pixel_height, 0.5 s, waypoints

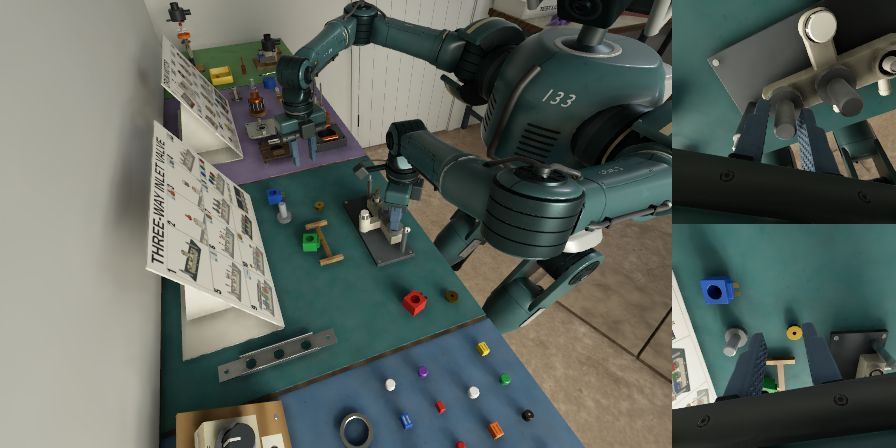R -92 486 711, 0 100 0, 87 0 50, 34. L 121 544 547, 0 100 0, 30 0 95, 27. Base. Camera 617, -2 71 70, 100 3 0

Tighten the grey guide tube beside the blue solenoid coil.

R303157131 L395218073500373500500 B500500500
